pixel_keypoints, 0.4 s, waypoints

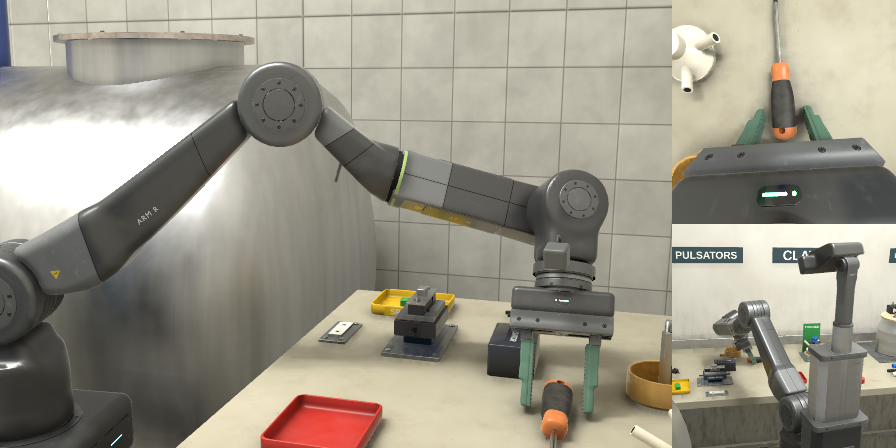R 246 195 881, -12 96 -24, -96 -5 29, 55. Camera 367, 0 -98 -18

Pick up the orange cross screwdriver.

R725601500735762507703756494
